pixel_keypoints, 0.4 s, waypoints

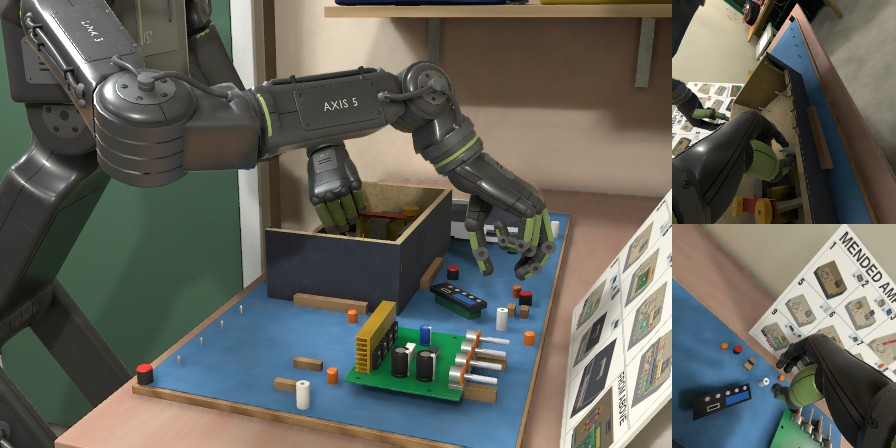R 196 48 862, 1 96 29, 98 4 -18, 23, tips 15 28 124, 23 66 125, 6 66 125, -10 40 66, -22 39 60. L 9 27 1106, 32 92 24, 5 -27 96, 6, tips 15 -33 124, 16 -63 125, 7 -45 63, -10 -43 56, -22 -42 51. Base. Camera 390, -1 -96 -29

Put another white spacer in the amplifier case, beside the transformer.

R672410500645559500687561499t500500500i500500500m500500501r500500500l500500500 L491367497516478498516485491t500505500i499496500m499502508r500501508l501503508 B500500500
